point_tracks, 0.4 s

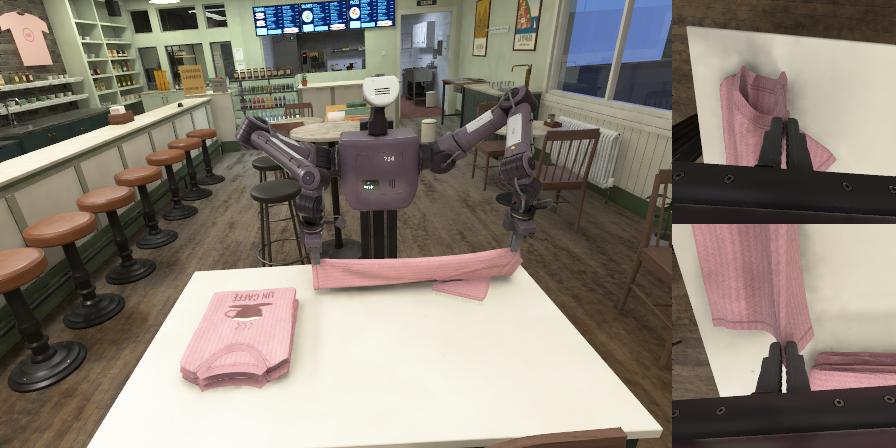R -61 114 1228, 6 82 58, 3 58 -82, 4. L 567 74 1218, 7 81 58, 2 58 -82, 4. Base. Camera 752, -7 -91 -42
0: (312.3, 228.4, 1.159)
1: (316.0, 256.0, 1.237)
2: (315.9, 260.9, 1.218)
10: (520.3, 215.1, 1.149)
11: (513.9, 248.5, 1.208)
12: (510.8, 243.7, 1.228)
base: (0.000, 0.000, 0.000)

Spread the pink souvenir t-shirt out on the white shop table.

0: (312.2, 231.6, 1.155)
1: (315.9, 259.7, 1.232)
2: (315.8, 263.7, 1.216)
10: (520.9, 218.1, 1.145)
11: (514.4, 251.5, 1.204)
12: (511.5, 247.0, 1.223)
base: (-0.001, 0.000, 0.000)
